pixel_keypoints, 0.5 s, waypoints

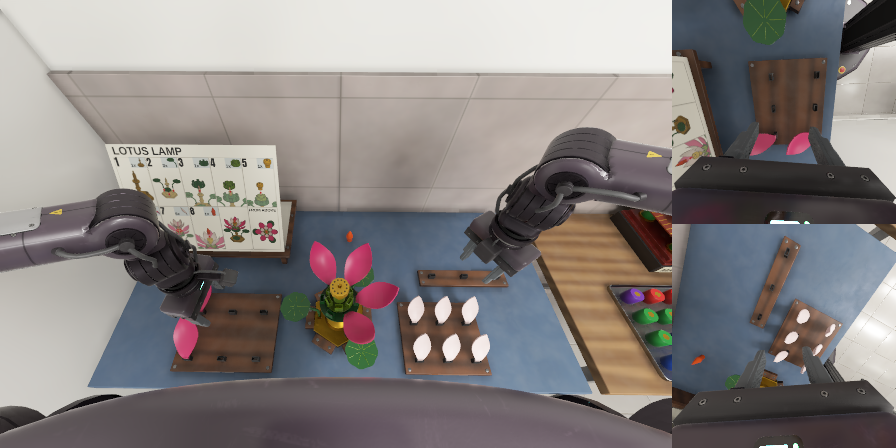R 300 89 564, 0 58 81, 51 70 -50, 52. L -269 170 573, 0 57 82, -14 81 -57, 71. Base. Head 0 54. Camera 740, 0 -58 -81

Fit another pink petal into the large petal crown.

R669515500 L322607515363658526342615498 B500500500 E500500
